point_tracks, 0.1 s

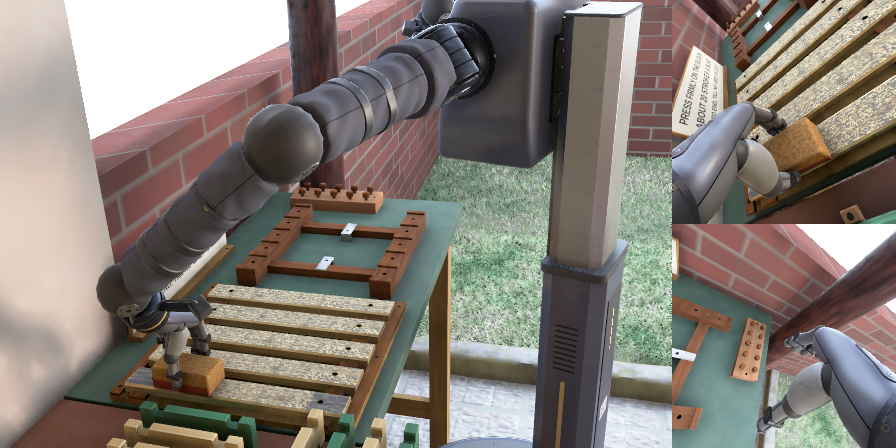R 134 -293 1702, 5 92 39, -83 -18 52, 96, tips 15 -12 123, 21 106 124, 4 106 125, -13 107 122, -28 104 102. L -231 227 1159, 4 92 40, -29 39 -87, 48, tips 12 -14 124, 24 -77 125, 7 -77 125, -10 -43 56, -22 -42 51. Base. Camera 691, -5 -92 -39
0: (392.1, 42.4, 1.655)
1: (415.8, 97.6, 1.671)
2: (371.6, 93.3, 1.732)
3: (0.015, -0.012, 0.123)
4: (0.021, 0.106, 0.124)
5: (0.004, 0.106, 0.125)
6: (-0.013, 0.107, 0.122)
7: (-0.028, 0.104, 0.102)
10: (177.9, 300.9, 1.111)
11: (177.2, 380.6, 1.129)
12: (197.4, 356.3, 1.188)
13: (0.012, -0.014, 0.124)
14: (0.024, -0.077, 0.125)
15: (0.007, -0.077, 0.125)
16: (-0.010, -0.043, 0.056)
17: (-0.022, -0.042, 0.051)
base: (0.000, 0.000, 0.000)

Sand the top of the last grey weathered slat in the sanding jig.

0: (391.5, 42.4, 1.654)
1: (415.2, 97.6, 1.671)
2: (371.1, 93.3, 1.732)
10: (238.8, 311.6, 1.084)
11: (239.8, 390.2, 1.108)
12: (253.6, 370.5, 1.154)
13: (0.019, -0.059, 0.109)
14: (0.022, -0.055, 0.120)
15: (0.006, -0.055, 0.118)
17: (-0.021, -0.042, 0.051)
